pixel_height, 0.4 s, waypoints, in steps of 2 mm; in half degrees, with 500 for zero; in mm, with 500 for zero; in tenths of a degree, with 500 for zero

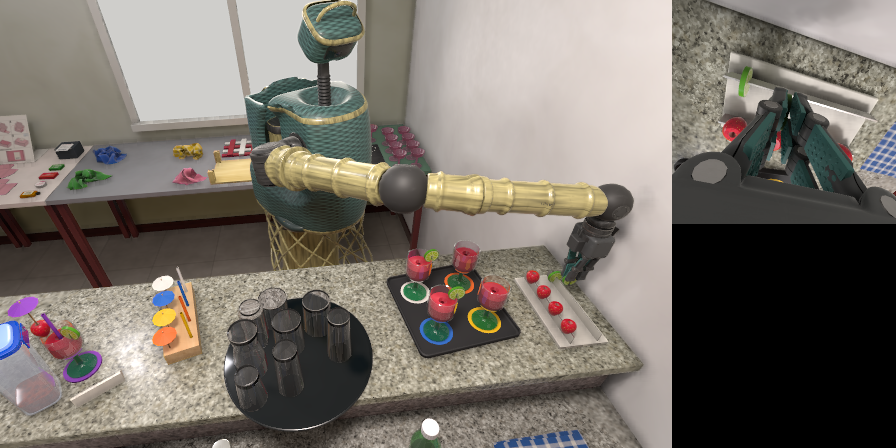R 625 746 726, 0 100 0, 12 0 -99, 6. Base. Camera 1954, -2 61 79, 100 2 0

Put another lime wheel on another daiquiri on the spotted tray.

R549253631500500500494 B500500499
